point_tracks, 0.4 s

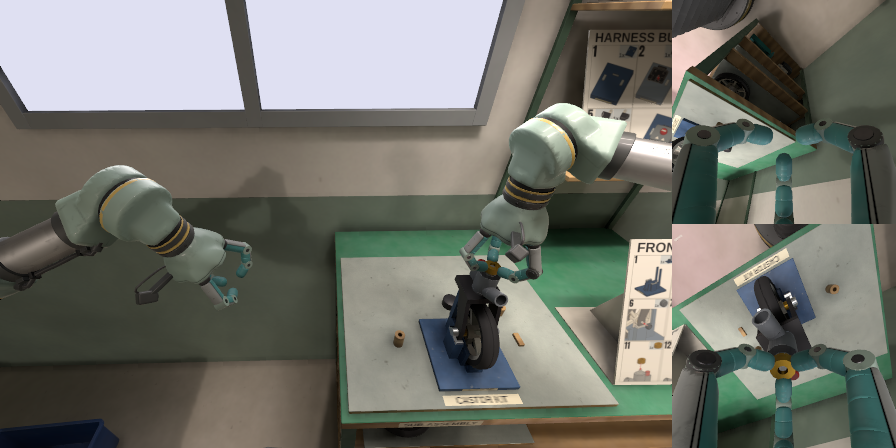R 279 81 516, 0 79 61, -58 -50 65, 20, tips 0 -19 131, 15 8 131, -15 8 131. L -192 114 538, 29 59 75, -94 2 35, 28, tips 0 22 133, 19 -11 133, -19 -11 132. Base. Camera 615, 0 -80 -60
0: (514.9, 214.2, 0.442)
1: (499.8, 274.6, 0.503)
2: (479.3, 261.3, 0.529)
3: (0.000, -0.019, 0.131)
4: (0.015, 0.008, 0.131)
5: (-0.015, 0.008, 0.131)
10: (190.1, 250.4, 0.447)
11: (223.0, 282.7, 0.546)
12: (243.7, 284.0, 0.529)
13: (0.000, 0.022, 0.133)
14: (0.019, -0.011, 0.133)
15: (-0.019, -0.011, 0.132)
base: (0.000, 0.000, 0.000)

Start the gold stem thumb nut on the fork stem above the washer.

0: (514.8, 214.2, 0.442)
1: (501.4, 275.7, 0.501)
2: (477.6, 260.2, 0.531)
3: (0.000, -0.023, 0.131)
4: (0.017, 0.009, 0.131)
5: (-0.018, 0.009, 0.131)
10: (190.2, 250.4, 0.448)
11: (222.9, 282.7, 0.546)
12: (243.7, 284.0, 0.529)
13: (0.000, 0.023, 0.132)
14: (0.019, -0.011, 0.132)
15: (-0.019, -0.012, 0.132)
